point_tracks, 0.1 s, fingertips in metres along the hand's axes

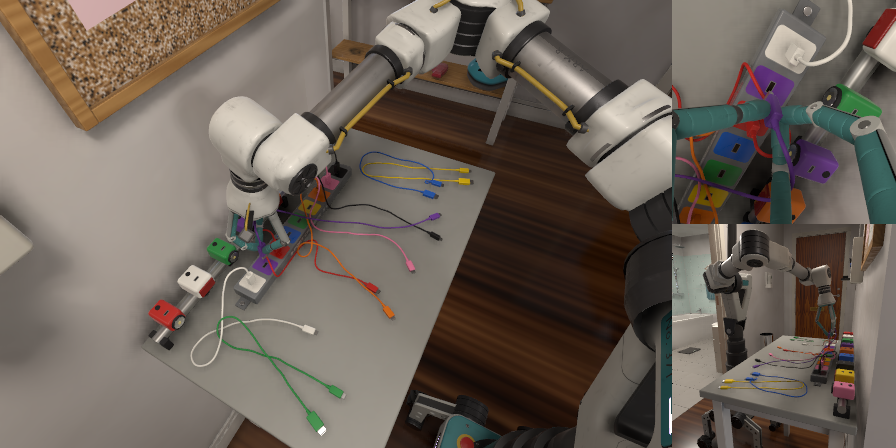R -154 40 719, -14 53 83, -86 -48 16, 5, tips 0 -19 198, 2 -2 200, -5 -1 200. Base. Camera 681, -4 -62 -79
0: (253.3, 208.7, 0.618)
1: (261.5, 246.6, 0.717)
2: (250.8, 240.4, 0.721)
3 thumb: (0.000, -0.019, 0.198)
4 index: (0.002, -0.002, 0.200)
5 middle: (-0.005, -0.001, 0.200)
base: (0.000, 0.000, 0.000)

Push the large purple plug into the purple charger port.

0: (253.4, 208.7, 0.618)
1: (266.0, 249.2, 0.715)
2: (246.1, 237.5, 0.722)
3 thumb: (0.000, -0.003, 0.193)
4 index: (-0.027, -0.015, 0.185)
5 middle: (0.023, -0.014, 0.186)
